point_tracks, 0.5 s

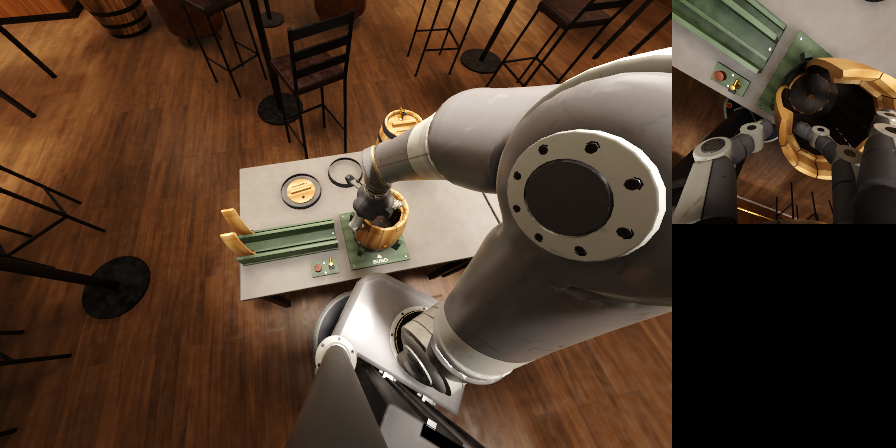R 102 -10 733, 0 43 90, 75 -59 28, 29, tips 0 -27 176, 30 119 162, 0 25 178, -30 123 159. Base. Camera 917, 0 -42 -91
0: (371.4, 201.0, 0.625)
1: (360.7, 224.4, 0.726)
2: (371.3, 215.6, 0.740)
3: (0.000, -0.027, 0.176)
4: (0.030, 0.119, 0.162)
5: (0.000, 0.025, 0.178)
6: (-0.030, 0.123, 0.159)
base: (0.000, 0.000, 0.000)

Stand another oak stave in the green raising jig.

0: (354.1, 194.0, 0.583)
1: (345.7, 220.2, 0.684)
2: (356.6, 210.1, 0.699)
4: (0.030, 0.125, 0.157)
6: (-0.030, 0.126, 0.156)
